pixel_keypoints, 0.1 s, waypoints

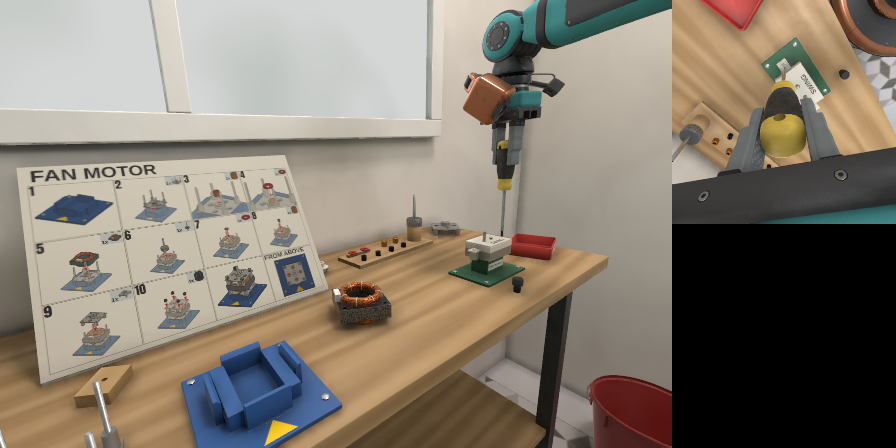R 348 -134 627, 5 97 22, 19 20 -96, 32. Camera 262, -5 -97 -22

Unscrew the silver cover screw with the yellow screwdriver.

R671309501668401490666402515
